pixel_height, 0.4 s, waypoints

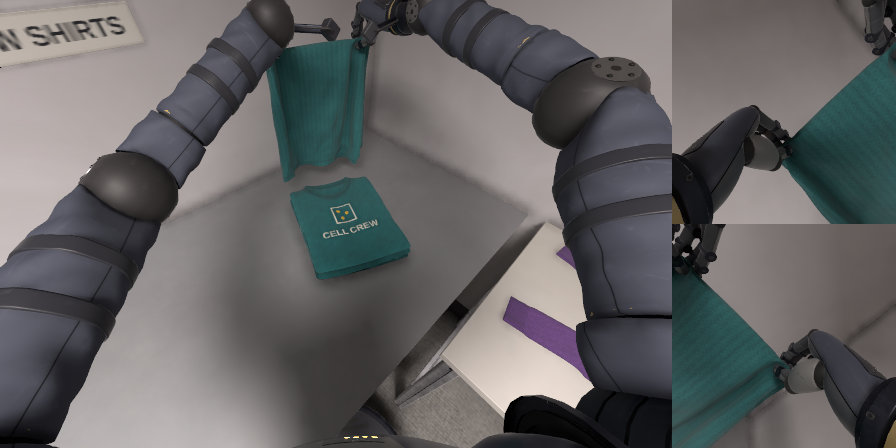R 61 175 748, -18 78 60, -49 -60 63, 0, tips 23 47 121, 20 62 127, 5 56 125, -13 50 121, -28 52 109. L -139 174 678, -21 78 59, 12 62 -77, 0, tips 16 -43 122, 21 -58 127, 2 -56 126, -13 -49 122, -27 -49 110. Base. Head -9 49. Camera 615, 0 75 66, 100 0 0

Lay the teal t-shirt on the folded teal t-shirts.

R360080360500500500500t498527483i500473488m500490494r500500500l500500500 L281090361500499500500t505467481i498527488m502514493r500501499l500500500 B500500500
